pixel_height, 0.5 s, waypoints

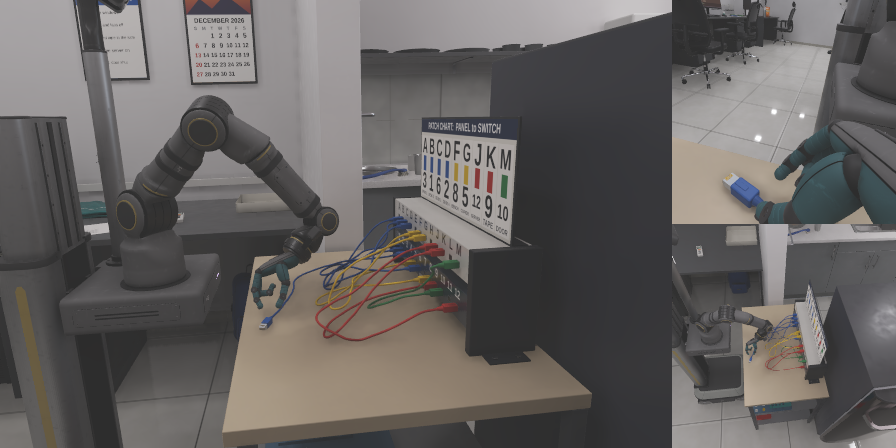R -145 361 842, 0 78 -62, -100 0 -1, 13, tips 12 21 104, 13 58 105, 6 36 62. Base. Camera 394, -1 23 97, 100 3 0

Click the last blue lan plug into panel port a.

R266312024500501500499t500500500i500501500m500500500 B500500500
